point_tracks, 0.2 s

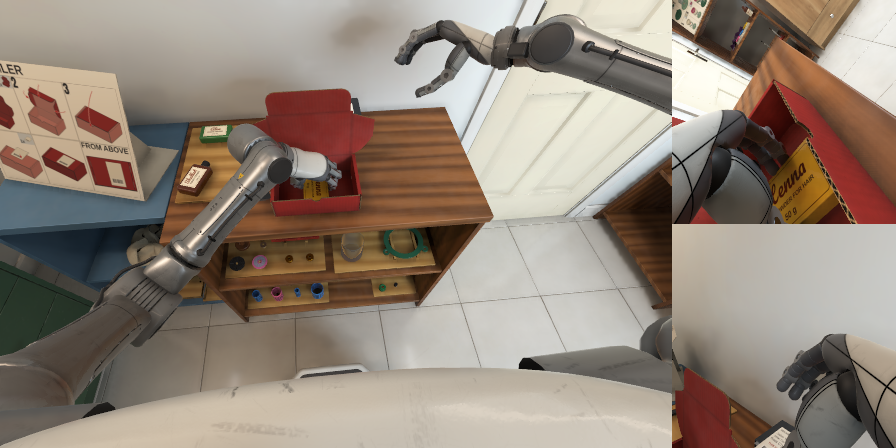R 152 -299 594, -68 38 63, -44 -89 7, 60, tips 12 13 134, 25 89 135, 6 89 135, -11 90 131. L -54 -101 779, 0 21 98, -99 10 -2, 59, tips 12 -13 134, 25 -88 135, 7 -89 135, -11 -83 131. Base. Camera 636, 0 -53 -85
0: (469.2, 25.1, 0.519)
1: (420.5, 90.3, 0.591)
2: (402.2, 55.9, 0.597)
3: (0.012, 0.013, 0.134)
4: (0.025, 0.089, 0.135)
5: (0.006, 0.089, 0.135)
6: (-0.011, 0.090, 0.131)
10: (310.9, 166.3, 0.662)
11: (299.3, 185.8, 0.778)
12: (329.5, 182.9, 0.780)
13: (0.012, -0.013, 0.134)
14: (0.025, -0.088, 0.135)
15: (0.007, -0.089, 0.135)
16: (-0.011, -0.083, 0.131)
base: (0.000, 0.000, 0.000)

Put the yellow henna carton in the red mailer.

0: (469.2, 25.1, 0.519)
1: (420.6, 90.5, 0.592)
2: (402.2, 55.9, 0.597)
5: (0.006, 0.088, 0.135)
10: (310.9, 167.4, 0.664)
11: (302.2, 186.4, 0.781)
12: (326.7, 184.0, 0.782)
13: (0.013, -0.030, 0.132)
14: (0.025, -0.077, 0.134)
15: (0.007, -0.083, 0.134)
